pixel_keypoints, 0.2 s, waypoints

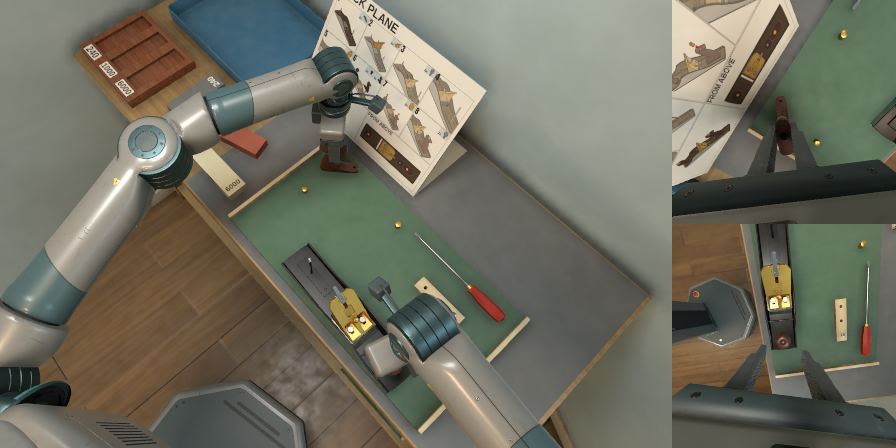R 110 232 828, 1 39 92, 90 -40 16, 64. L -2 -166 1083, 0 40 92, -9 91 -40, 24. Base. Camera 1012, 0 -40 -92

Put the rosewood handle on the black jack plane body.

R570680500540712500582680500 L498337483497396487499376483
